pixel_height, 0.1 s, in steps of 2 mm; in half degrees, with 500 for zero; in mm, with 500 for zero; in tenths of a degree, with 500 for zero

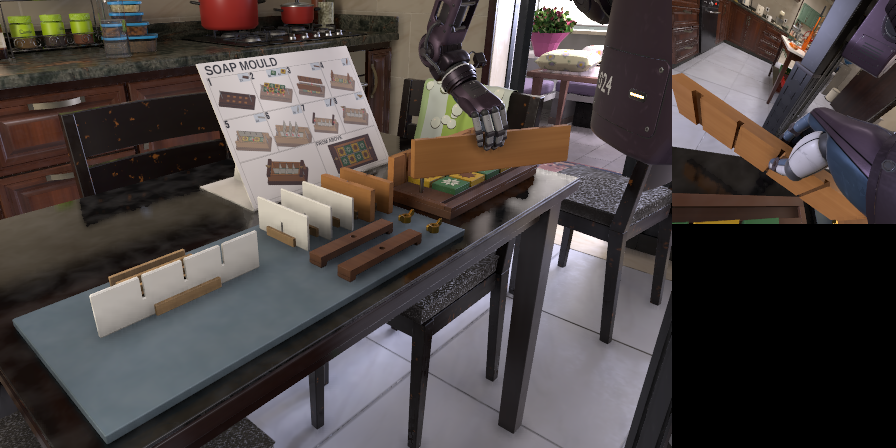R 291 269 948, 28 96 -1, 38 -12 -92, 10, tips 13 26 105, 18 49 106, 4 49 106, -11 48 103, -23 47 92. Base. Camera 1166, 0 42 91, 100 1 0

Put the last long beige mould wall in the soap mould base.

R495138446502481499490t499512496i500494498m500497499r500499499l500500500 B500500500
